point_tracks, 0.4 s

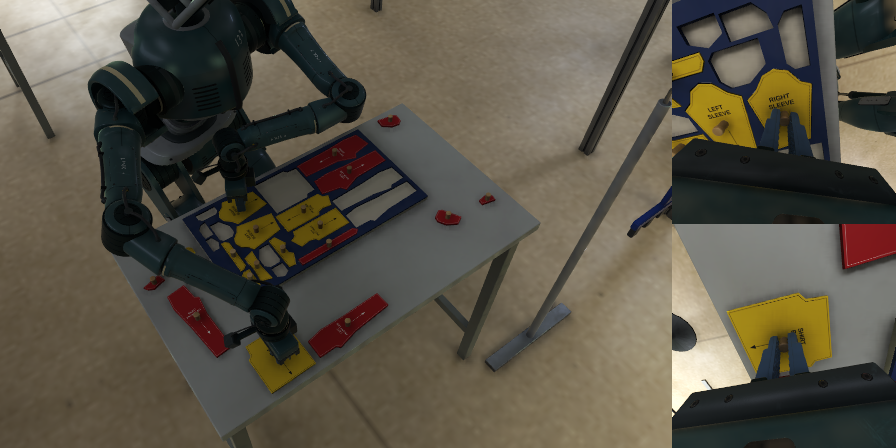R -123 277 1266, -1 60 80, -59 -65 48, 13. L -239 -51 1499, 0 61 80, -13 -79 60, 13. Base. Camera 1998, 0 -60 -80
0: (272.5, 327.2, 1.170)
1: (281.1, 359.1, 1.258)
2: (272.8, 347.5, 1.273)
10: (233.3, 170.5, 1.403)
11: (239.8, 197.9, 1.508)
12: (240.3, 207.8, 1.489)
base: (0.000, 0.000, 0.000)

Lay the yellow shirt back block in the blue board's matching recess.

0: (272.4, 326.3, 1.167)
1: (279.4, 356.2, 1.258)
2: (274.2, 348.9, 1.268)
10: (233.3, 170.2, 1.402)
11: (239.7, 195.8, 1.511)
12: (240.3, 209.5, 1.484)
